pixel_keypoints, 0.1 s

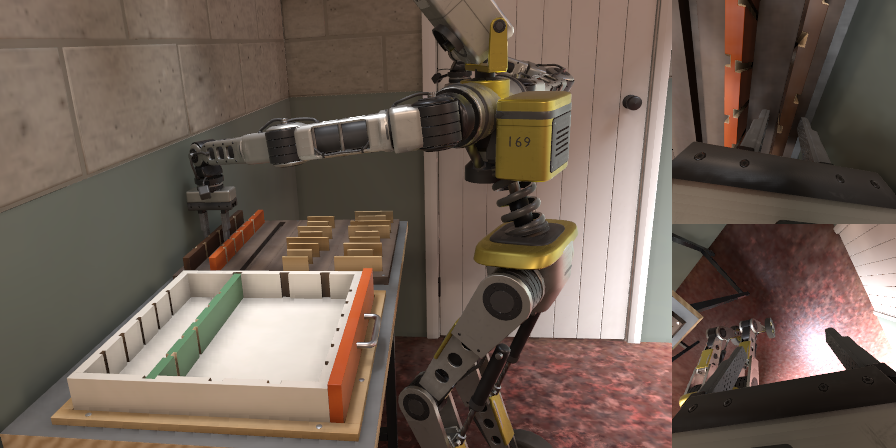R 368 -299 1705, 6 95 30, 58 -28 77, 110. L -296 31 1423, 7 95 30, -98 1 17, 40. Base. Camera 455, -6 -95 -30

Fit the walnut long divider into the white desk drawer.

R622288500 L375447500377517497384517502 B500500500
